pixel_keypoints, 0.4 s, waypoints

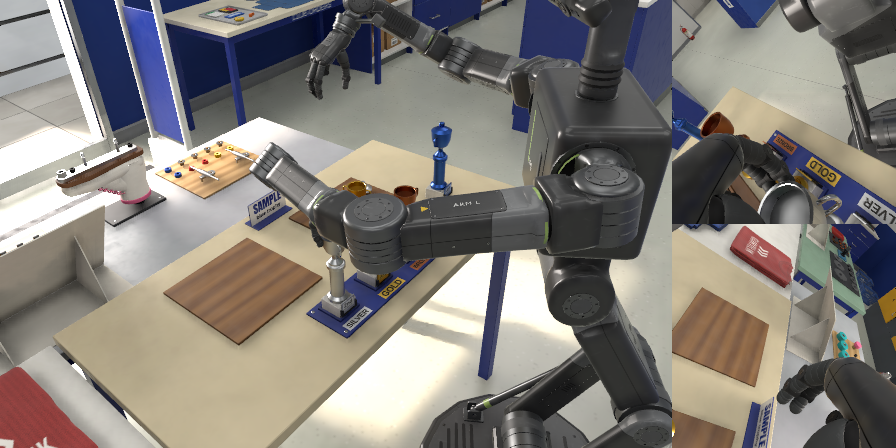R -11 -344 1447, 5 81 58, -81 37 -45, 69, tips 15 5 124, 23 89 126, 7 88 126, -10 40 66, -21 39 60. L -4 27 1204, 6 81 58, -90 30 -32, 47, tips 14 -15 124, 24 -77 125, 6 -77 125, -10 -43 56, -22 -41 51. Base. Camera 926, -6 -82 -58

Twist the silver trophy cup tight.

R492227499510290500479305498t500499499i500500500m500500500r500500500l500500500 L492440494481522491510504497t501504500i500497500m500497500r500500500l500500500 B500500500
